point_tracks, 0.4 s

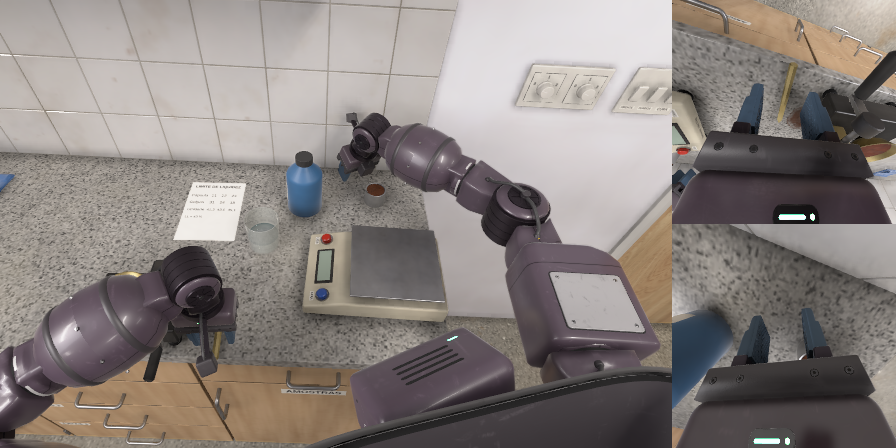R 42 -141 1031, -23 37 90, 88 -32 35, 42. L -214 191 689, -4 66 75, -100 3 -9, 47. Camera 733, 5 -67 -74
0: (364.3, 144.9, 0.922)
1: (340.6, 172.9, 1.020)
2: (360.9, 166.6, 1.042)
10: (198.9, 295.2, 0.599)
11: (194.0, 332.1, 0.686)
12: (232.9, 329.9, 0.692)

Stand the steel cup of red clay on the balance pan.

0: (388.3, 146.9, 0.879)
1: (355.2, 177.8, 0.970)
2: (387.3, 167.3, 1.004)
10: (199.1, 295.0, 0.599)
11: (194.1, 331.9, 0.686)
12: (233.1, 329.7, 0.692)
